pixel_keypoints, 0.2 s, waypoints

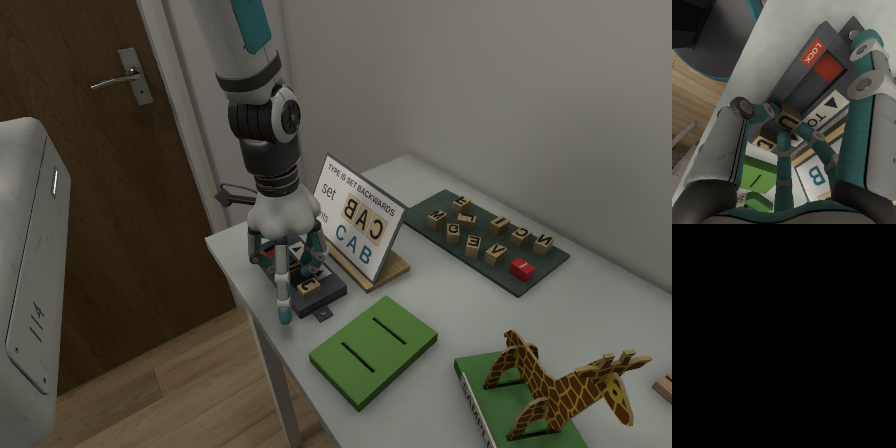R -66 68 645, 9 80 59, 96 -23 17, 28, tips 0 -23 147, 101 -33 138, 14 19 147, -11 15 145, -101 -33 138. Base. Camera 482, -7 -79 -61

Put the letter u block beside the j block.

R446468500441568499474556501t500497500i500500500m502503500r498503500l500500500 B500500500
